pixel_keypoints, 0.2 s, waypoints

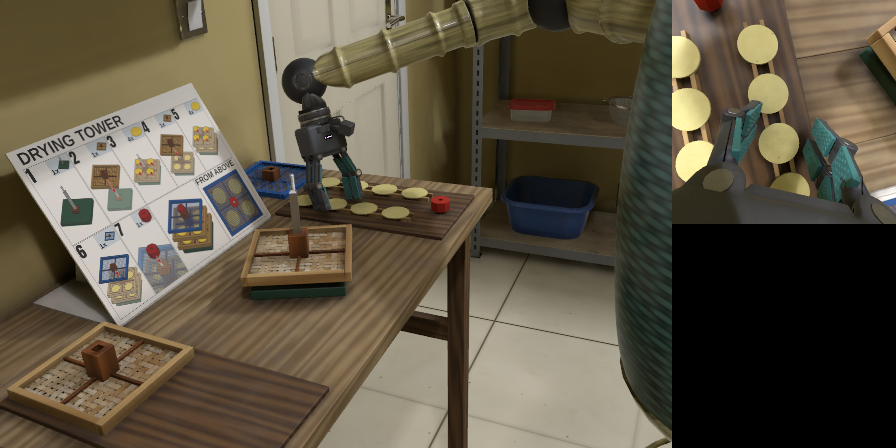R 3 -53 1338, 27 95 15, -82 31 -49, 66. Camera 560, -7 -90 -43

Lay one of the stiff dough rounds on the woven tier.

R484370500515451497486466503
